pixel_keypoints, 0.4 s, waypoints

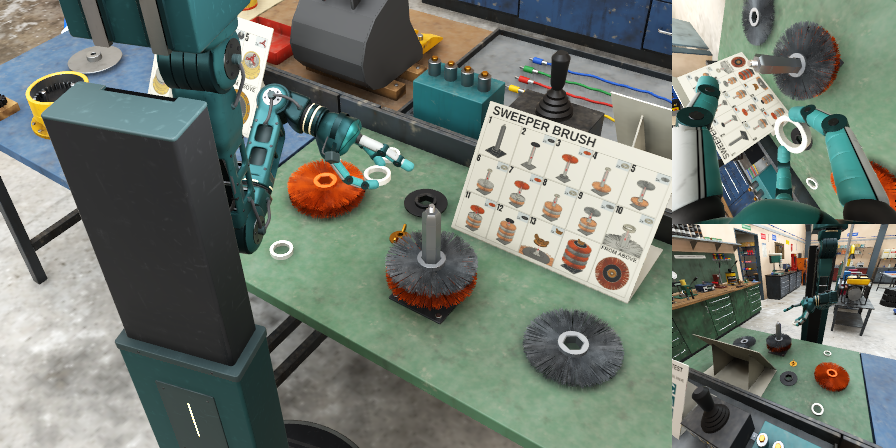R 82 -95 1521, 68 64 36, -59 18 79, 89, tips 0 -88 152, 13 8 153, -47 27 153. Base. Camera 1217, -7 -74 -66

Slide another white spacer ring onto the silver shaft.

R547374466595448451574453455i488494494m518490498 B500500500
